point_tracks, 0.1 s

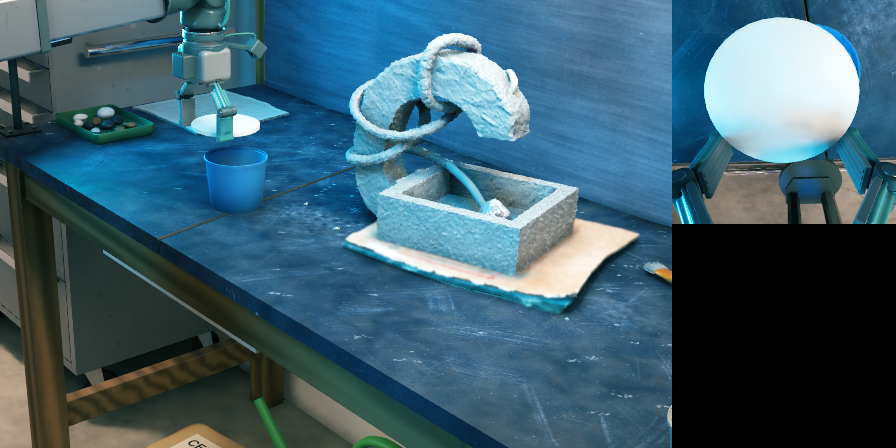R -200 -141 1662, -3 93 37, 64 31 -71, 91. Camera 613, 2 -93 -37
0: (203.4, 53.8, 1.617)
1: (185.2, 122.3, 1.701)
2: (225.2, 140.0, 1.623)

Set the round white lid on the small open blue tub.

0: (213.6, 57.2, 1.607)
1: (195.8, 126.4, 1.690)
2: (235.2, 143.5, 1.614)
